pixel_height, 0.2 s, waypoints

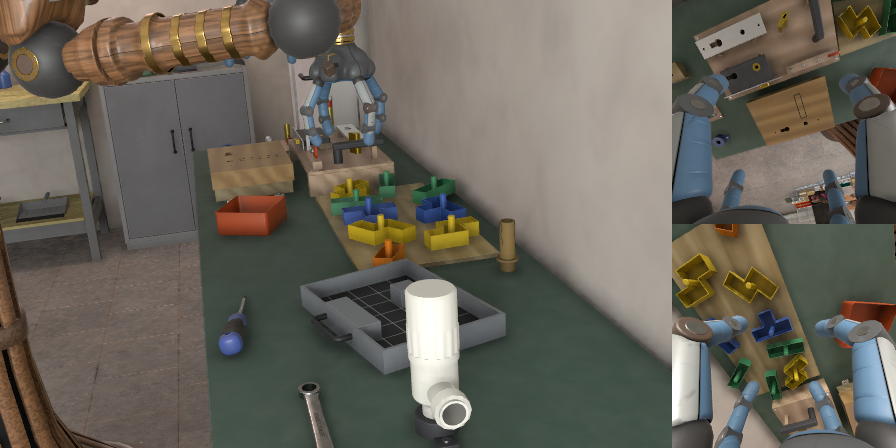R -6 347 1646, 0 100 0, -53 0 85, 130, tips 0 -79 179, 71 0 179, 0 71 179, -71 0 179. L -191 226 2079, 0 100 0, 59 0 -81, 195, tips 0 110 179, 110 0 179, 0 -110 179, -110 0 179. Base. Camera 551, -3 31 95, 100 8 0

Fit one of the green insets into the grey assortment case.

R349144168501504500467t500517500i481500500m500480500r520500500 L267054325500500500500 B500500500
